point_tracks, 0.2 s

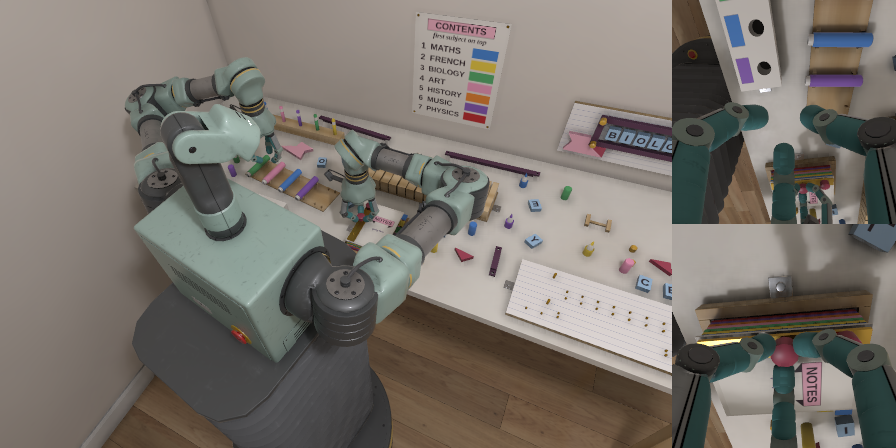R 68 -24 1205, 11 63 77, 88 -41 22, 17, tips 0 -16 146, 15 8 146, -14 8 146. L -188 -188 1194, 11 63 77, 9 -77 63, 29, tips 0 23 147, 19 -11 147, -20 -11 147. Base. Camera 996, -10 -63 -77
0: (356.7, 184.0, 1.113)
1: (354.0, 217.1, 1.201)
2: (365.5, 211.7, 1.209)
3: (0.000, -0.016, 0.146)
4: (0.015, 0.008, 0.146)
5: (-0.014, 0.008, 0.146)
10: (255.6, 118.7, 1.102)
11: (268.2, 148.4, 1.209)
12: (264.7, 160.6, 1.179)
13: (0.000, 0.023, 0.147)
14: (0.019, -0.011, 0.147)
15: (-0.020, -0.011, 0.147)
base: (0.000, 0.000, 0.000)

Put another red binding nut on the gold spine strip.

0: (356.7, 184.1, 1.113)
1: (356.4, 216.1, 1.203)
2: (363.1, 212.9, 1.208)
3: (0.000, -0.006, 0.141)
4: (0.004, 0.002, 0.141)
5: (-0.004, 0.002, 0.141)
10: (255.6, 118.6, 1.102)
11: (268.2, 148.4, 1.209)
12: (264.7, 160.6, 1.178)
14: (0.020, -0.011, 0.147)
15: (-0.020, -0.012, 0.147)
